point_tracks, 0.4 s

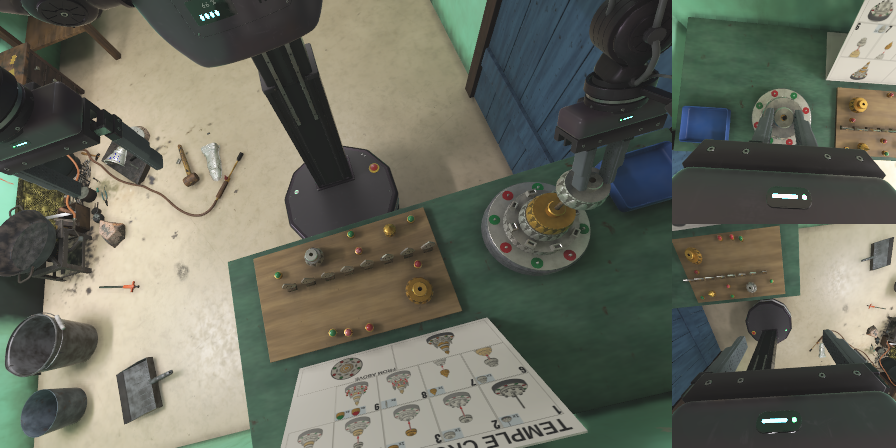R -289 -66 427, 19 31 93, -95 28 10, 110. L 386 -70 497, 28 72 64, -96 28 10, 28. Base. Camera 778, -19 -31 -93
0: (6.5, 114.7, 0.315)
1: (155.7, 156.6, 0.420)
2: (65.9, 186.9, 0.433)
10: (613.3, 100.0, 0.421)
11: (576.1, 181.3, 0.500)
12: (609.5, 171.8, 0.495)
base: (0.000, 0.000, 0.000)

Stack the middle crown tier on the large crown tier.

0: (6.0, 113.9, 0.315)
1: (155.4, 156.0, 0.420)
2: (65.6, 186.3, 0.433)
10: (610.3, 102.5, 0.426)
11: (583.6, 179.9, 0.503)
12: (597.5, 176.0, 0.501)
